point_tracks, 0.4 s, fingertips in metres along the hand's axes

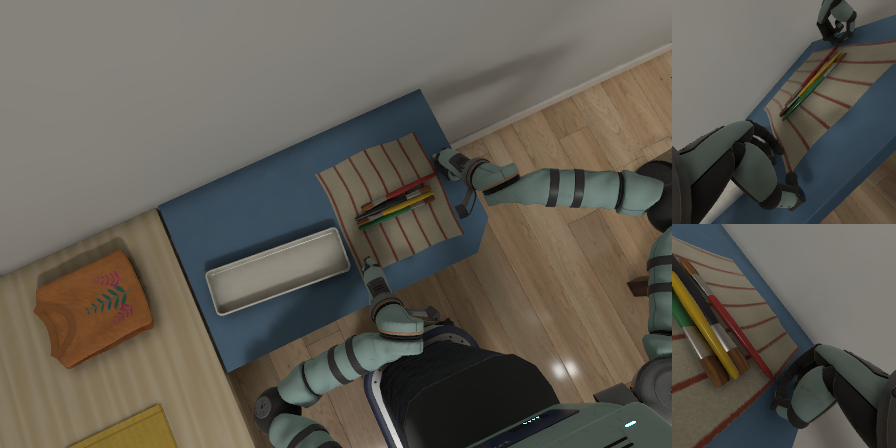R 239 -122 1081, -4 13 99, -58 -81 8, 0, tips 14 33 90, 16 42 91, 6 37 56. L 80 118 1016, -3 10 99, 41 91 -8, 16, tips 14 -19 91, 14 -59 91, 6 -36 62. Base. Camera 1845, 0 -17 -99
0: (455.5, 154.8, 0.962)
1: (443.0, 172.7, 1.080)
2: (437.7, 165.6, 1.082)
3 thumb: (0.014, 0.033, 0.090)
4 index: (0.016, 0.042, 0.091)
5 middle: (0.006, 0.037, 0.056)
10: (379.6, 279.4, 0.897)
11: (376.1, 286.1, 1.015)
12: (369.1, 270.6, 1.018)
13 thumb: (0.014, -0.019, 0.091)
14 index: (0.014, -0.059, 0.091)
15 middle: (0.006, -0.036, 0.062)
base: (0.000, 0.000, 0.000)

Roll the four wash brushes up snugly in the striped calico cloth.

0: (450.7, 158.1, 0.960)
1: (438.9, 175.8, 1.078)
2: (433.1, 168.9, 1.080)
3 thumb: (0.015, 0.035, 0.089)
4 index: (0.017, 0.040, 0.090)
10: (379.6, 279.4, 0.897)
11: (376.1, 286.2, 1.015)
12: (369.1, 270.7, 1.018)
